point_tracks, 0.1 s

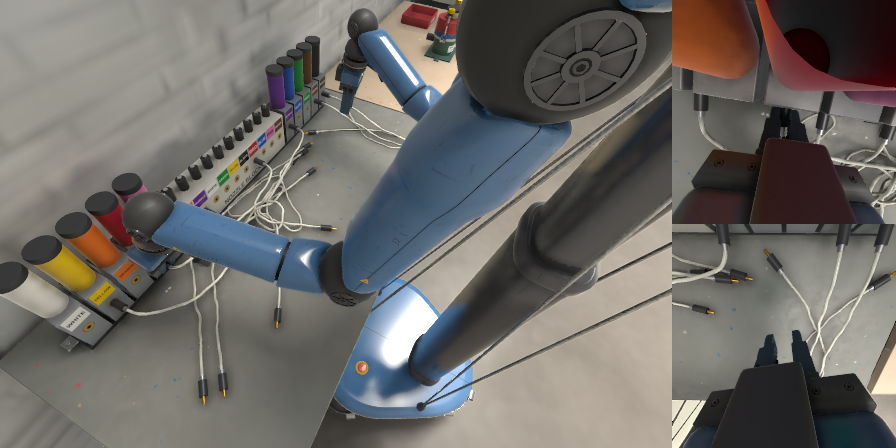R 32 -357 945, -15 58 80, 26 -76 60, 24. L -369 82 665, -37 43 83, 45 -70 56, 14. Base. Camera 1507, 5 -60 -80
0: (353.4, 66.8, 0.849)
1: (343.7, 109.5, 0.932)
2: (347.2, 101.7, 0.958)
10: (156.7, 240.2, 0.566)
11: (168.4, 255.4, 0.675)
12: (156.3, 267.7, 0.656)
base: (0.000, 0.000, 0.000)

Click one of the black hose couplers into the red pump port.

0: (352.5, 66.9, 0.849)
1: (343.0, 109.6, 0.932)
2: (346.5, 101.9, 0.958)
10: (148.6, 237.2, 0.573)
11: (155.9, 253.3, 0.677)
12: (148.7, 260.4, 0.666)
base: (-0.001, 0.000, 0.001)
